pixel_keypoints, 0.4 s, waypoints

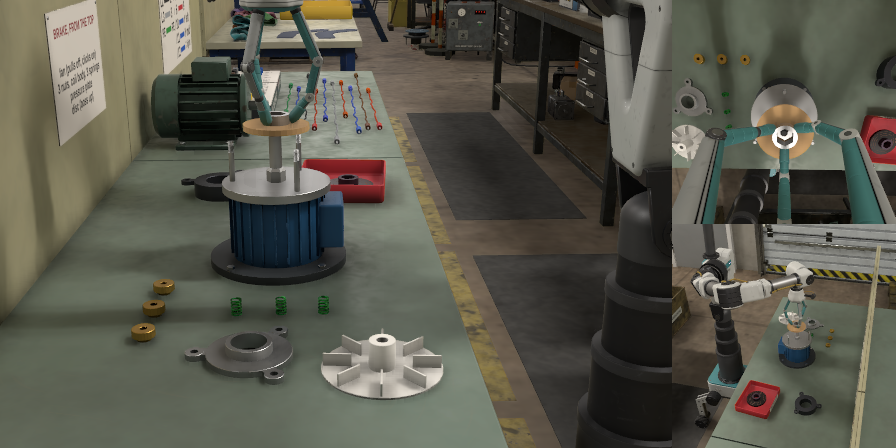R -86 -154 1211, 1 95 32, 47 -29 83, 32, tips 0 -20 199, 20 12 199, -20 12 199. Base. Camera 466, -1 -95 -32

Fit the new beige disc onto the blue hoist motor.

R434214501429347506443340496t500520494i474485489m527483489 B500500500
